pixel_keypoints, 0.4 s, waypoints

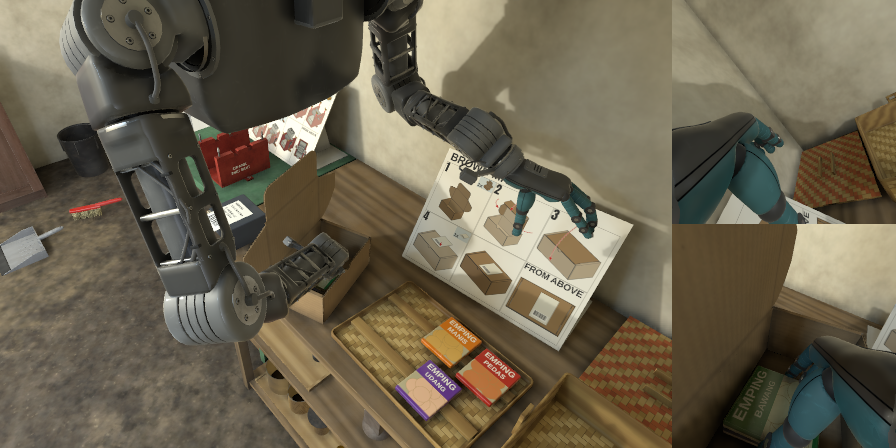R -42 115 1118, -31 60 74, 51 -55 66, 56, tips 16 -1 125, 15 94 127, 7 45 63, -10 42 56. L 387 11 815, 33 82 47, -82 1 57, 96, tips 15 12 123, 21 -106 124, 4 -106 125, -13 -107 122. Base. Camera 832, 0 -77 -64

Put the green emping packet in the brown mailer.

R497526498474580500489555496t500499500i500501500m500500501r500500501 L705421500t500500500i500500500m500500500r500500500 B500500500
